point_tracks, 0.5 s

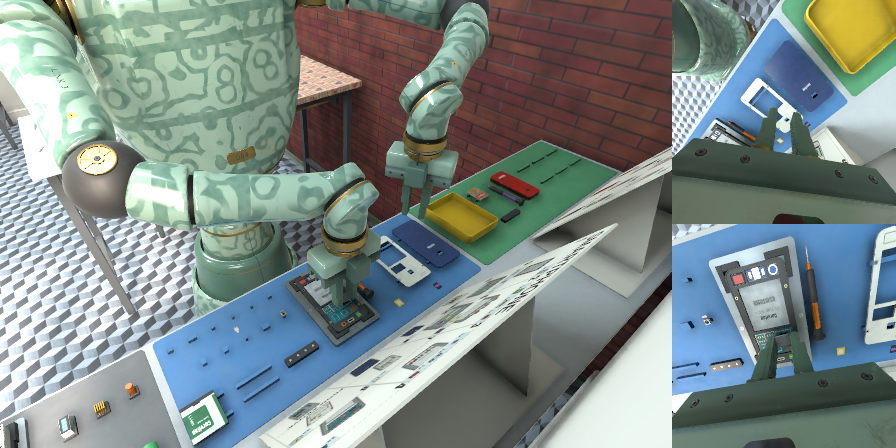R 15 122 645, 1 77 64, 80 -38 45, 20. L 146 -27 696, 2 77 64, 92 25 -32, 20. Base. Camera 542, -1 -76 -64
0: (343.8, 242.6, 0.569)
1: (334.2, 299.6, 0.636)
2: (352.4, 288.8, 0.654)
10: (421.9, 150.7, 0.619)
11: (423.9, 210.8, 0.690)
12: (402.9, 205.8, 0.703)
base: (0.000, 0.000, 0.000)

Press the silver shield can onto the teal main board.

0: (344.1, 243.9, 0.572)
1: (334.7, 300.3, 0.640)
2: (352.6, 289.7, 0.657)
10: (421.8, 150.7, 0.619)
11: (423.9, 210.8, 0.690)
12: (402.8, 205.8, 0.702)
